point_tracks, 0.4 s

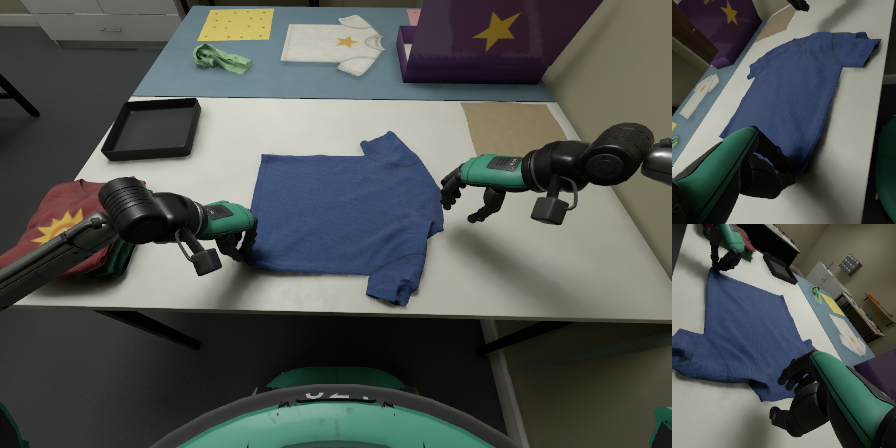R 228 -26 519, 0 53 85, -73 -58 36, 32, tips 15 24 124, 21 70 126, 4 70 125, -13 70 122, -27 72 109. L -174 53 534, -9 62 78, -63 57 -52, 0, tips 16 -38 125, 22 -50 125, 8 -48 126, -13 -47 122, -27 -49 110. Base. Head 0 51. Camera 1296, 0 -54 -84
0: (491.1, 161.3, 0.417)
1: (473.3, 216.7, 0.509)
2: (448.0, 200.8, 0.528)
3: (0.015, 0.024, 0.124)
4: (0.021, 0.070, 0.126)
5: (0.004, 0.070, 0.125)
6: (-0.013, 0.070, 0.122)
7: (-0.027, 0.072, 0.109)
10: (228.8, 209.4, 0.440)
11: (237.6, 254.7, 0.529)
12: (246.2, 248.0, 0.540)
13: (0.016, -0.038, 0.125)
14: (0.022, -0.050, 0.125)
15: (0.008, -0.048, 0.126)
16: (-0.013, -0.047, 0.122)
17: (-0.027, -0.049, 0.110)
base: (0.000, 0.000, 0.000)
head: (0.001, 0.892)

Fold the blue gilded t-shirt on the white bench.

0: (484.2, 166.9, 0.409)
1: (465.9, 223.2, 0.500)
2: (442.6, 204.8, 0.521)
3: (0.015, 0.023, 0.124)
5: (0.004, 0.071, 0.125)
10: (228.8, 209.4, 0.441)
11: (237.6, 254.6, 0.529)
12: (246.2, 248.0, 0.540)
13: (0.019, -0.072, 0.109)
14: (0.018, -0.030, 0.117)
15: (0.005, -0.039, 0.121)
16: (-0.013, -0.048, 0.122)
head: (0.001, 0.891)
